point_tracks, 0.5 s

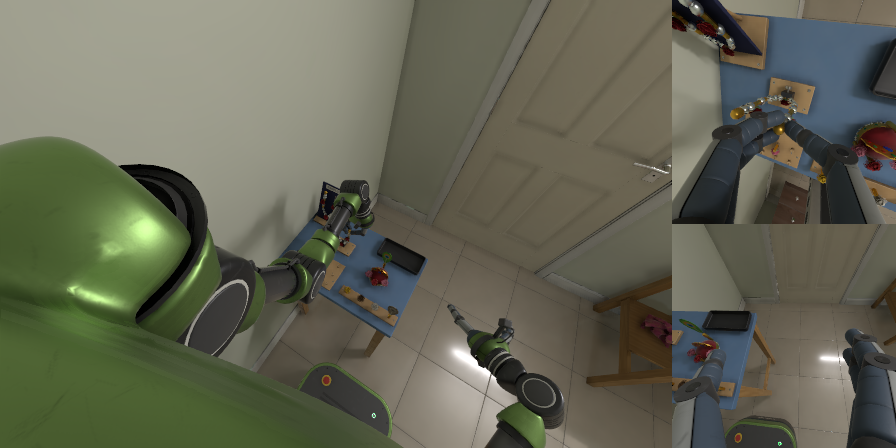R 392 263 726, 32 -22 92, 91 34 -23, 126, tips 0 -75 146, 12 74 147, -12 74 147. L 58 27 1034, -27 41 87, 84 54 1, 1, tips 0 9 145, 12 -8 147, -12 -12 146. Base. Head 32 56. Camera 1024, 0 -56 -83
0: (487.7, 347.6, 0.615)
1: (451.2, 308.1, 0.743)
2: (506.5, 330.6, 0.709)
3: (0.000, -0.075, 0.146)
4: (0.012, 0.074, 0.147)
5: (-0.012, 0.074, 0.147)
10: (360.9, 216.6, 0.929)
11: (352.3, 231.4, 1.034)
12: (347.7, 228.4, 1.034)
13: (0.000, 0.009, 0.145)
14: (0.012, -0.008, 0.147)
15: (-0.012, -0.012, 0.146)
base: (0.000, 0.000, 0.000)
head: (0.567, 0.972)

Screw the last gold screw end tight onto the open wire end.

0: (487.6, 347.6, 0.615)
1: (451.1, 308.1, 0.743)
2: (506.5, 330.6, 0.709)
10: (348.5, 221.6, 0.917)
11: (348.0, 232.9, 1.029)
12: (348.5, 228.0, 1.035)
13: (0.000, 0.003, 0.143)
14: (0.012, -0.006, 0.145)
15: (-0.012, -0.008, 0.145)
head: (0.566, 0.972)
